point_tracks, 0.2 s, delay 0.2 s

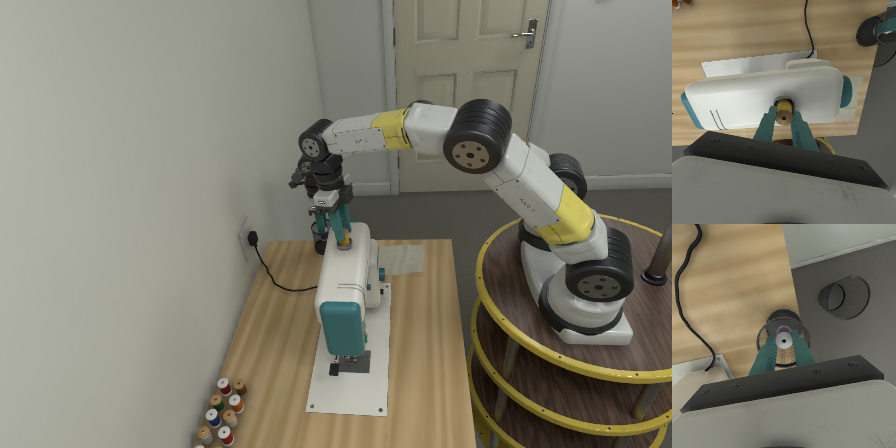R -45 15 1527, 11 78 61, 14 -62 77, 26. L 19 20 1145, 21 80 57, 43 -59 68, 26. Camera 1030, -11 -78 -61
0: (317.0, 198.6, 1.453)
1: (320.8, 231.6, 1.509)
2: (322.9, 223.1, 1.545)
10: (332.3, 191.7, 1.077)
11: (346.0, 225.5, 1.161)
12: (338.4, 236.5, 1.130)

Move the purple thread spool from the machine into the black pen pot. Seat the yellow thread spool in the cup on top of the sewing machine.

0: (318.6, 207.2, 1.474)
1: (322.7, 236.9, 1.539)
2: (323.6, 233.2, 1.555)
10: (332.9, 193.9, 1.080)
11: (344.4, 230.5, 1.155)
12: (341.1, 235.2, 1.142)
